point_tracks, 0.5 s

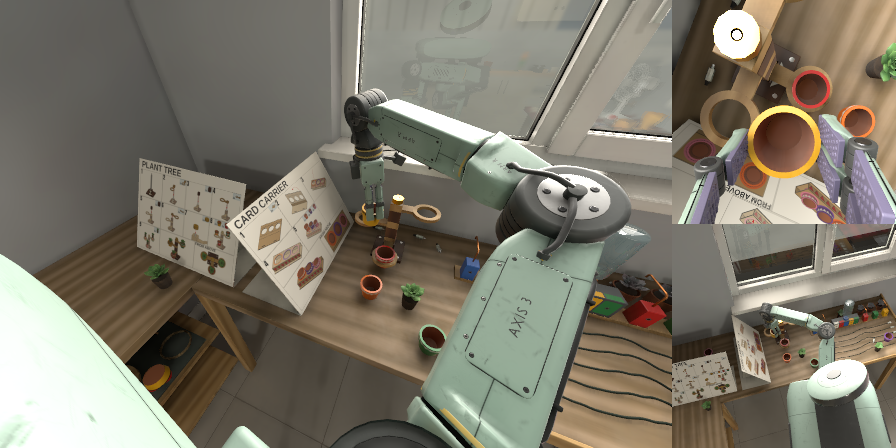R 99 -48 634, 15 76 63, 8 62 -78, 57. Base. Camera 573, 0 -77 -64
0: (368.6, 165.2, 0.558)
1: (368.6, 198.0, 0.664)
2: (374.2, 214.0, 0.604)
base: (0.000, 0.000, 0.000)

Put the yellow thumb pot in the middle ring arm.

0: (360.6, 161.4, 0.624)
1: (365.1, 192.0, 0.725)
2: (367.3, 204.8, 0.672)
